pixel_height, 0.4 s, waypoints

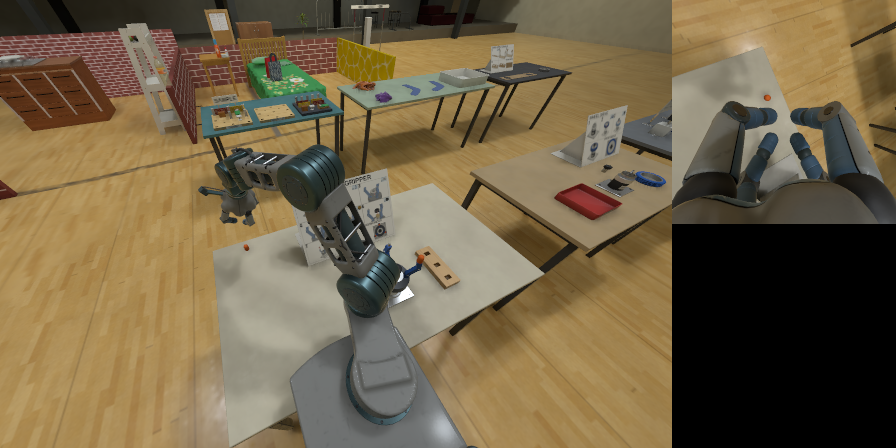R -344 567 579, -30 91 28, 67 -1 74, 32, tips 0 -26 158, 25 0 157, 0 25 158, -25 0 158. Base. Head -24 47. Camera 781, 0 73 69, 100 0 0

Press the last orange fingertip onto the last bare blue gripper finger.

R241238066470480462499t500501500i500500501m500500500r500500500 B500500500
